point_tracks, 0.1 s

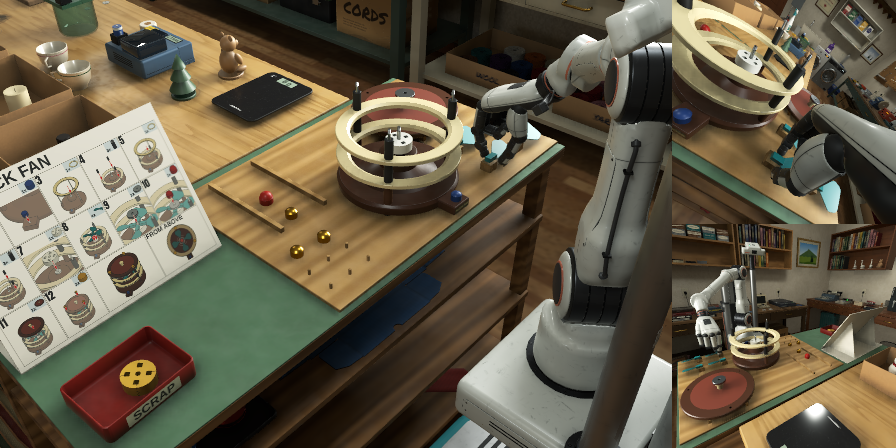R 343 -154 1526, -2 75 66, -73 -46 50, 10, tips 21 44 177, 26 87 178, 5 62 106, -14 57 94, -30 55 85. Base. Camera 883, -3 -78 -62
0: (503.3, 103.8, 1.447)
1: (499.4, 154.6, 1.518)
2: (487.8, 149.0, 1.533)
3: (0.021, 0.044, 0.177)
4: (0.026, 0.087, 0.178)
5: (0.005, 0.062, 0.106)
6: (-0.014, 0.057, 0.094)
7: (-0.030, 0.055, 0.085)
base: (0.000, 0.000, 0.000)

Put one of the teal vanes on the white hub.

0: (503.2, 103.8, 1.447)
1: (498.2, 154.0, 1.520)
2: (488.9, 149.5, 1.532)
3: (0.021, 0.049, 0.177)
4: (0.027, 0.083, 0.179)
7: (-0.030, 0.055, 0.084)
